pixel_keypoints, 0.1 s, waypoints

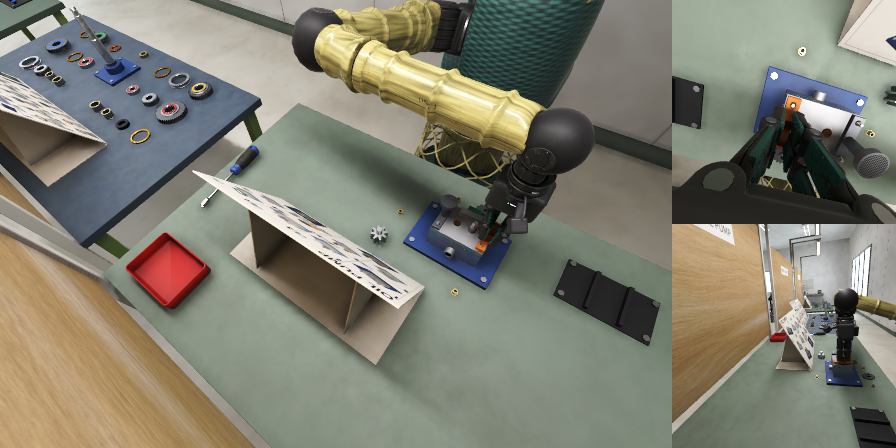R 310 11 623, 8 52 85, -79 -48 37, 10. Base. Camera 674, -8 -52 -85

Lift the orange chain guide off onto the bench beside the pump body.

R712453429686514445675506439 B500500500
